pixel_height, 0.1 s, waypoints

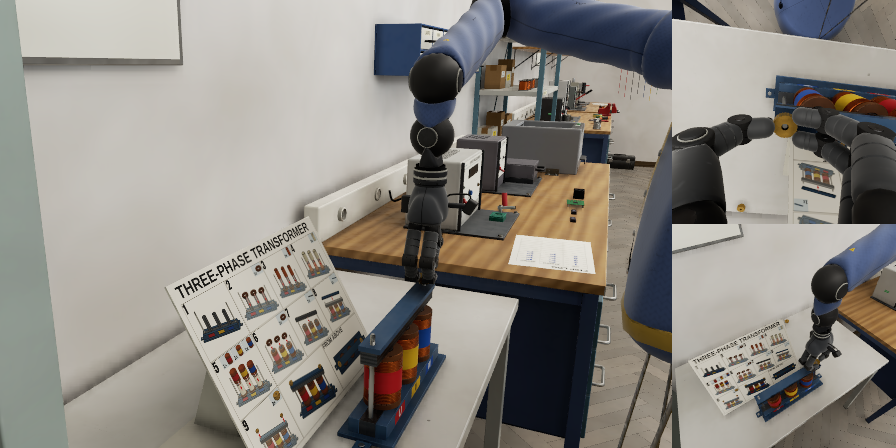R 171 384 1056, 0 100 -1, -36 0 -93, 19, tips 0 -22 158, 15 18 159, -15 21 160. Base. Camera 551, 0 26 97, 100 -1 0

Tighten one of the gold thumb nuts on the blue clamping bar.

R423277166500591499486t500507497i500495497m500491496 B500500500
